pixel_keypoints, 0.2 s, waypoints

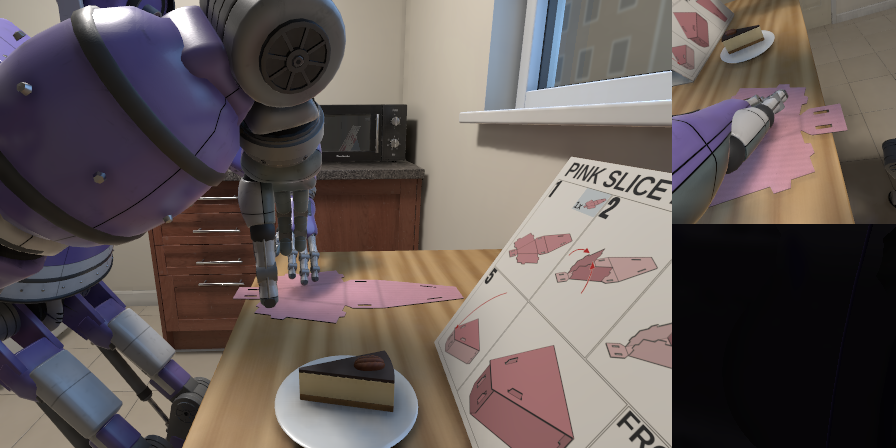R -62 41 378, 0 96 30, -10 -29 95, 96, tips 15 -12 123, 21 106 124, 4 106 125, -13 107 122. L -106 79 778, -28 92 29, -33 -37 87, 29, tips 56 -104 74, 27 -143 97, 4 -153 102, -18 -145 98. Base. Camera 310, -1 -96 -26

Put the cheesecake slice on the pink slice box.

R435383503t500502501i500498501m500498500r500498500 L462470498445545495449558502t500500500i500500500m500500500r500500500 B500500500
